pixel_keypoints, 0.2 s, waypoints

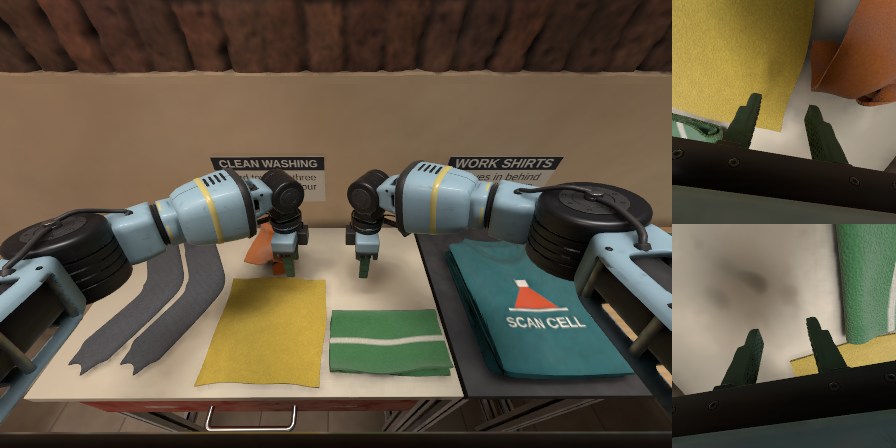R 66 100 633, 0 79 61, -3 61 -79, 47. L -108 98 636, 0 79 62, 4 -62 78, 47. Base. Head 0 44. Camera 1411, 0 -72 -69

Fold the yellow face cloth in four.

R529502501 L450501501 B501532499
